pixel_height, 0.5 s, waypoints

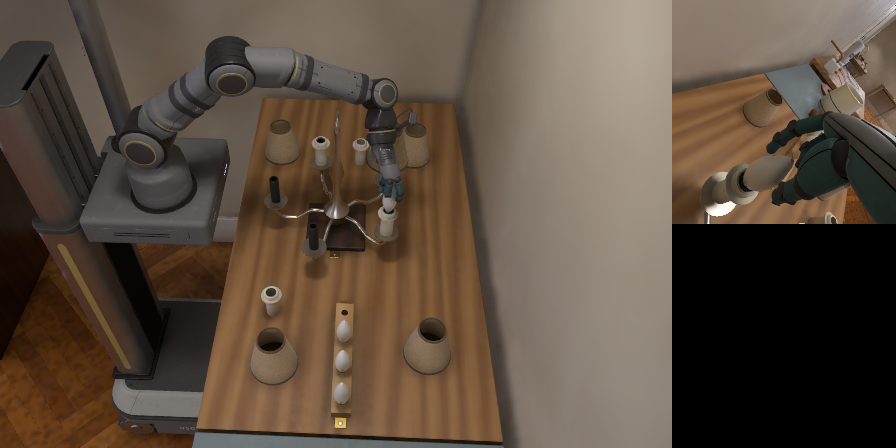R 123 934 899, 2 100 -1, 14 -1 -99, 12, tips -2 23 105, 27 56 105, 5 38 58. Base. Camera 1165, 0 76 65, 100 -1 0

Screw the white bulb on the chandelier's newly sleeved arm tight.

R389192230500500500488t511513500i493487497m500500499 B500500500
